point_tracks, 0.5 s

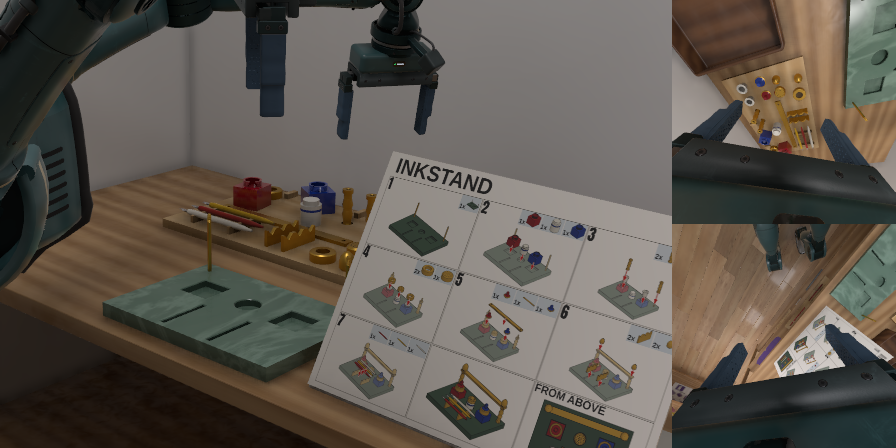R -66 -125 1034, -3 95 32, -17 -32 93, 110. L 66 -139 1603, -11 86 50, -93 9 -35, 110. Base. Camera 613, 3 -95 -32
0: (264.3, -45.3, 0.996)
1: (271.6, 103.1, 0.973)
2: (255.4, 74.2, 1.094)
10: (392.6, 47.2, 1.543)
11: (339.1, 128.5, 1.579)
12: (422.3, 123.5, 1.626)
base: (0.000, 0.000, 0.000)

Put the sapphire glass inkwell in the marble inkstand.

10: (364.0, 60.3, 1.622)
11: (342.9, 144.6, 1.649)
12: (384.3, 131.8, 1.697)
